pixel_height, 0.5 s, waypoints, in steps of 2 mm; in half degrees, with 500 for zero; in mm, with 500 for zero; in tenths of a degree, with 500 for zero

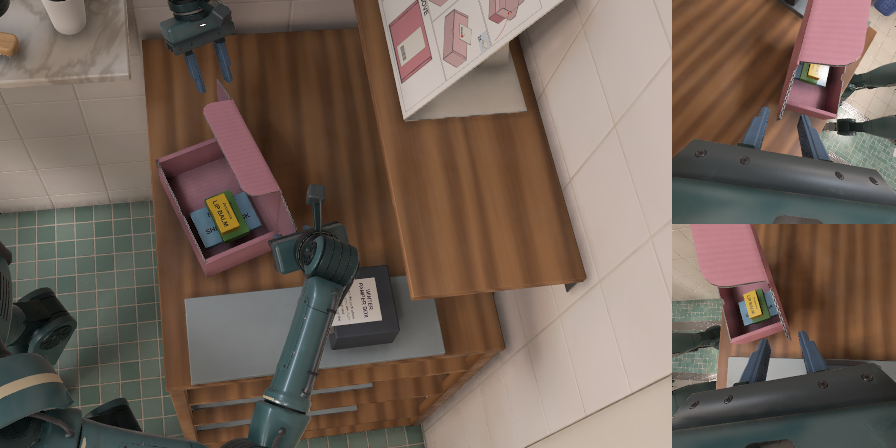R 67 1222 522, -21 83 52, 94 2 35, 40. L -78 1221 810, 28 82 -49, -86 -2 -51, 40. Base. Camera 2156, 10 91 41, 99 -11 0

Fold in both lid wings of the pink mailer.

R288233456502499498485 L216092457500499498484 B500500500
